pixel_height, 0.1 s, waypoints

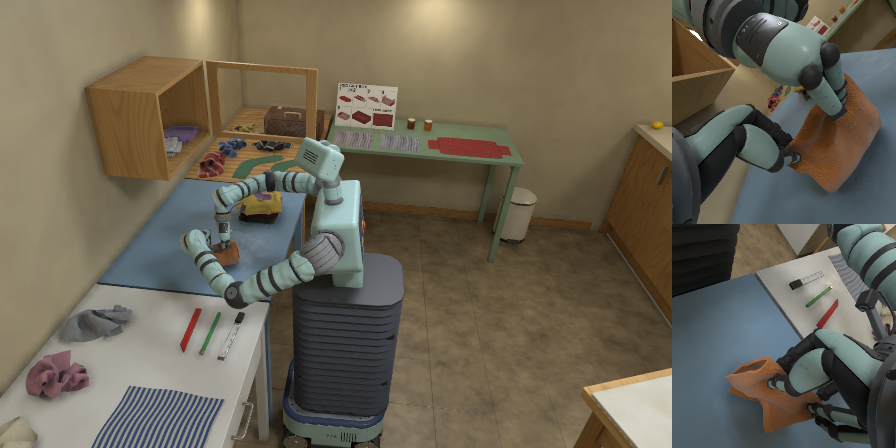R -377 1109 1553, 0 95 32, 3 32 -95, 3, tips 12 24 105, 18 40 105, 3 41 105. L -457 1110 1553, -2 93 38, 3 38 -92, 2, tips 13 -26 105, 18 -40 105, 3 -40 107. Base. Camera 1227, 3 54 84, 100 -5 0

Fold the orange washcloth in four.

R227246117498500500497t507541478i496475484m501487492 L207245115499500500498t505460478i495525484m502515491 B500500500
